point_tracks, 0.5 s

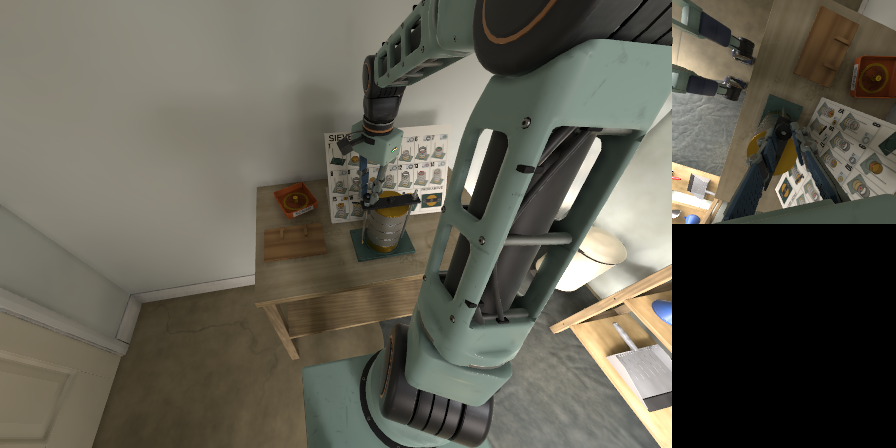R 86 -82 664, 0 64 77, -73 -52 44, 25. Base. Head -10 50. Camera 692, 0 -64 -77
0: (373.1, 152.5, 0.572)
1: (374.8, 195.8, 0.654)
2: (361.2, 187.7, 0.674)
base: (0.000, 0.000, 0.000)
head: (-0.174, 0.872)

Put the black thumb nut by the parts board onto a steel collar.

0: (372.8, 153.1, 0.571)
1: (366.0, 197.0, 0.652)
2: (369.3, 187.7, 0.674)
